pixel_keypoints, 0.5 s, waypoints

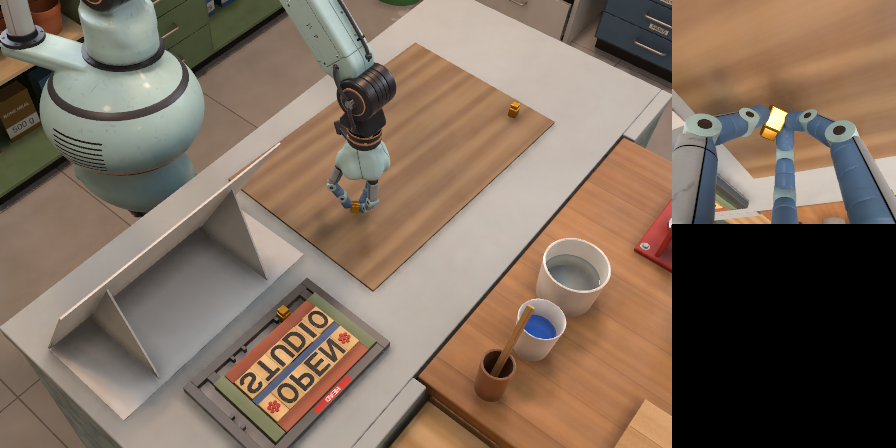R 46 -40 1393, -1 69 72, 100 5 -3, 12, tips 0 -24 146, 8 5 146, -7 5 146. Base. Camera 1116, 1 -62 -79

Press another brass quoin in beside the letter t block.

R527369539518462506529463507t500514494i498491497m502491497 B500500500
